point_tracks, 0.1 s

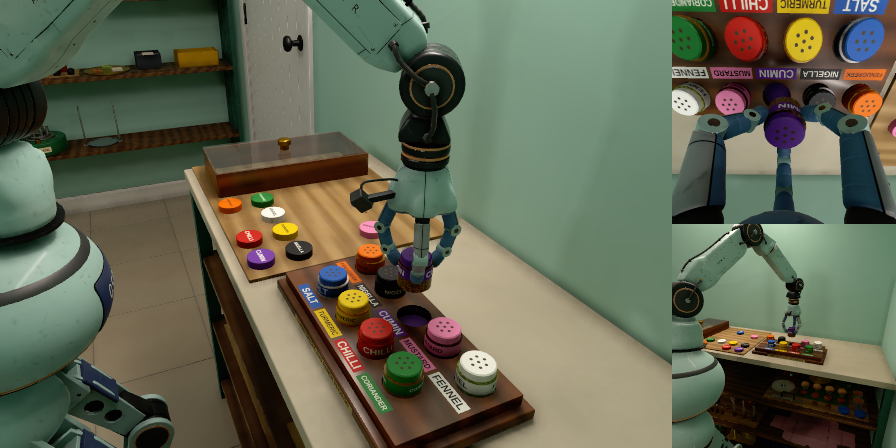R 111 54 699, 0 88 48, 9 -48 87, 41, tips 0 -28 145, 25 15 146, -25 14 145. Base. Camera 494, 0 -88 -47
0: (421.7, 182.9, 0.642)
1: (416.0, 274.3, 0.672)
2: (414.1, 250.4, 0.726)
3: (0.000, -0.028, 0.145)
4: (0.025, 0.015, 0.146)
5: (-0.025, 0.014, 0.145)
base: (0.000, 0.000, 0.000)

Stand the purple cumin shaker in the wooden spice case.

0: (424.5, 187.8, 0.631)
1: (418.4, 277.4, 0.667)
2: (417.1, 258.8, 0.708)
3: (0.000, -0.009, 0.137)
4: (0.000, 0.001, 0.133)
5: (-0.001, 0.001, 0.133)
